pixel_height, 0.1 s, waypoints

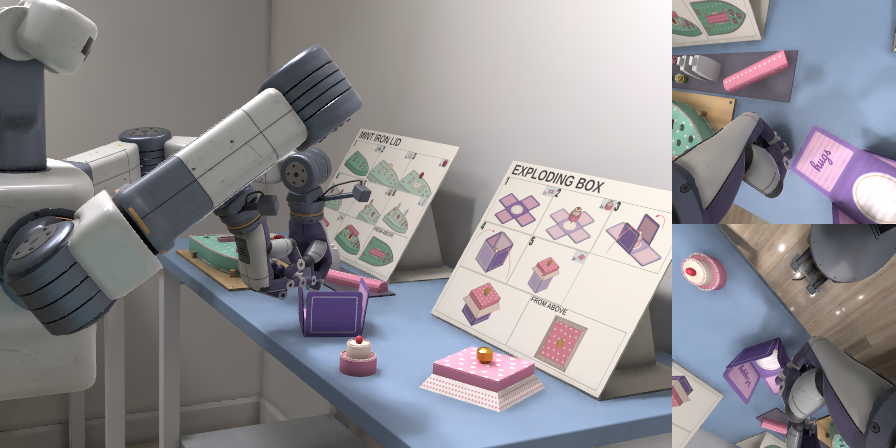R -37 353 1405, 75 37 55, -30 93 -22, 0, tips 21 44 80, 18 46 124, 6 44 74, -10 40 66, -22 39 59. L -32 417 1548, -17 87 -47, -29 -50 -82, 0, tips 21 -44 81, 17 -48 124, 6 -44 74, -10 -40 66, -22 -38 59. Base. Camera 434, 1 18 98, 100 -4 0

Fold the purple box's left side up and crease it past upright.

R304283075500500500500t500501500i496520504m500500500r500500501l500500500 L309301009499501501500t501499500i500498501m500500501r500500500l500500500 B500500500
